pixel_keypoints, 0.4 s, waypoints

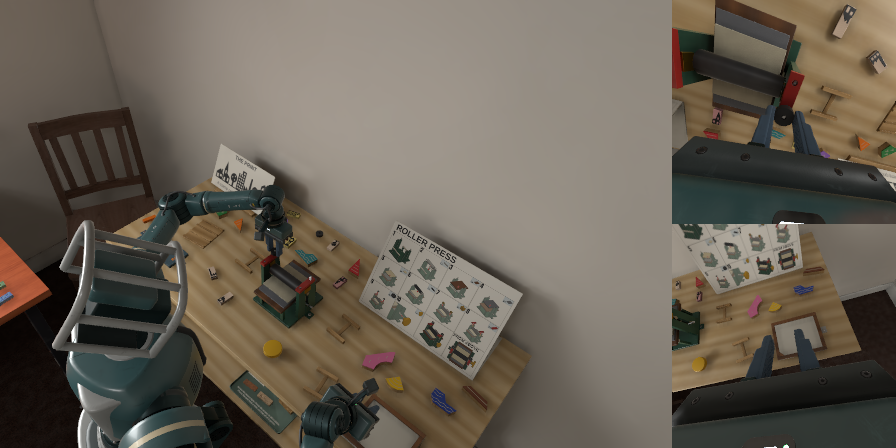R 68 393 1077, 44 17 88, 73 51 -46, 30. L -190 80 1536, -5 73 68, -81 -43 40, 26. Base. Camera 1298, 5 -72 -69

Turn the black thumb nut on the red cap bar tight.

L437495500432530502445543499 B500500500
